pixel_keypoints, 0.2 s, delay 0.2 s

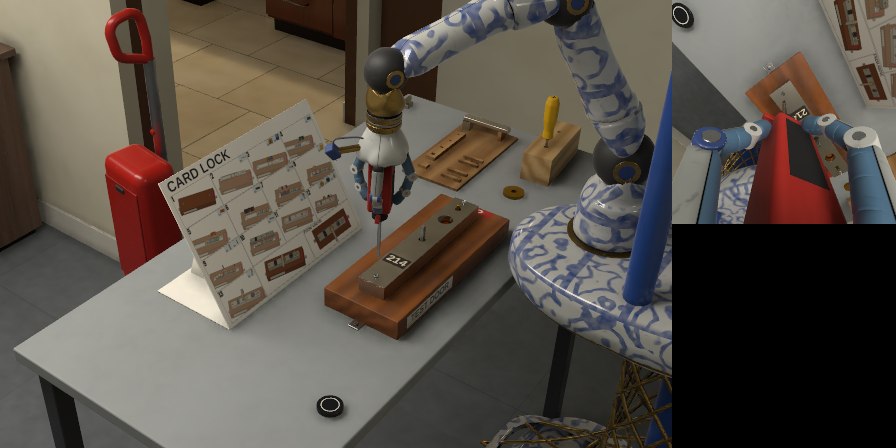R 78 -43 1662, -1 81 58, 21 -57 79, 38, tips 0 -23 145, 25 15 146, -26 14 146. Base. Camera 1151, 0 -83 -56

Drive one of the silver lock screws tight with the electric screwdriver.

R546388503540484506545464499t499523488i462483476m541481471 B500500500
